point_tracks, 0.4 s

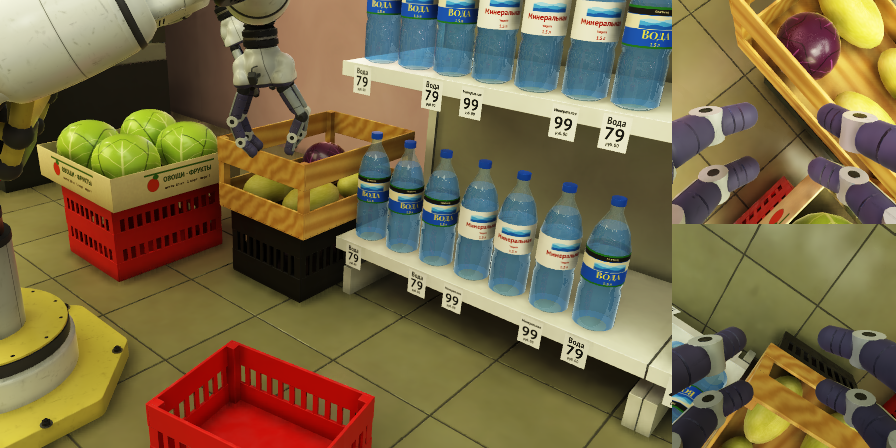R -158 -199 1625, 8 93 37, -99 2 16, 67, tips 29 -48 235, 29 45 234, -29 45 234, -29 -45 234. L -240 -454 2149, 39 87 29, 9 27 -96, 55, tips 29 43 233, 29 -37 232, -29 -37 232, -29 38 232. Camera 991, 3 -92 -40
0: (266.1, 95.0, 1.581)
1: (288.8, 142.5, 1.618)
2: (254.6, 143.9, 1.632)
3: (0.029, -0.048, 0.235)
4: (0.029, 0.045, 0.234)
5: (-0.029, 0.045, 0.234)
6: (-0.029, -0.045, 0.234)
10: (246.1, 50.5, 2.115)
11: (261.8, 85.9, 2.113)
12: (262.1, 84.4, 2.185)
13: (0.029, 0.043, 0.233)
14: (0.029, -0.037, 0.232)
15: (-0.029, -0.037, 0.232)
16: (-0.029, 0.038, 0.232)

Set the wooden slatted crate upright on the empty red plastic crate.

0: (263.6, 93.5, 1.603)
1: (288.4, 138.6, 1.650)
2: (253.1, 142.6, 1.651)
4: (0.029, 0.047, 0.235)
5: (-0.029, 0.047, 0.235)
6: (-0.029, -0.047, 0.235)
10: (268.7, 50.0, 2.116)
11: (278.2, 88.1, 2.112)
12: (281.0, 84.2, 2.196)
13: (0.029, 0.048, 0.234)
14: (0.029, -0.047, 0.234)
15: (-0.029, -0.047, 0.234)
16: (-0.029, 0.048, 0.234)
